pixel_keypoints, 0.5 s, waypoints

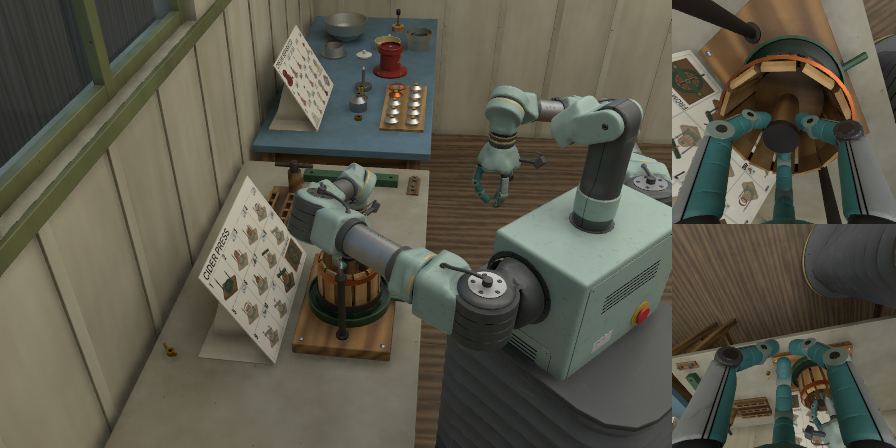R 374 -61 1544, 2 80 59, -77 40 -51, 14, tips 0 -15 147, 13 8 147, -14 8 147. L 34 86 1621, -5 75 66, 98 15 -10, 31, tips 0 22 146, 21 -12 146, -20 -12 146. Base. Camera 1926, -2 -80 -60

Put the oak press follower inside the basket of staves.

R663395501667450509645470492t500472500i524514500m476514500 L516496500524552500501548500t500502500i502499500m498499500 B500500500
